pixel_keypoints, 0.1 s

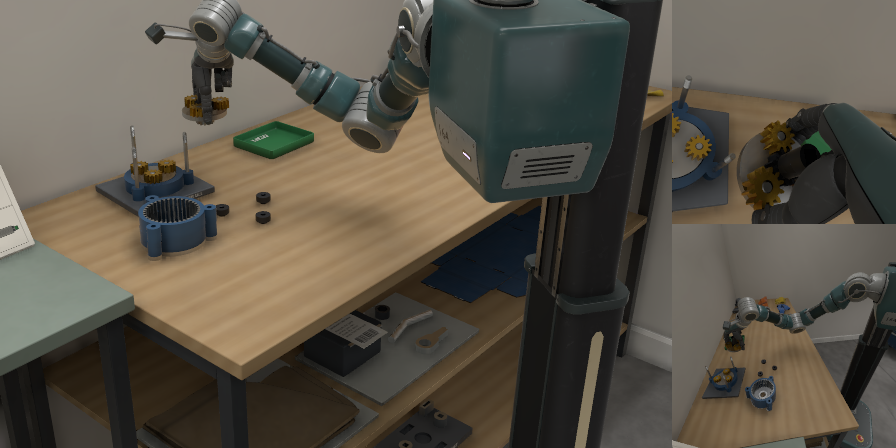R -244 -216 1671, -1 90 44, -23 -43 87, 75, tips 17 3 125, 24 94 126, 6 93 125, -10 43 56, -22 42 51. Base. Camera 731, 1 -89 -45

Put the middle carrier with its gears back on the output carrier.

R342227492348333496344311488t504556486i498469498m500472495r500500500l501500501 B500500500
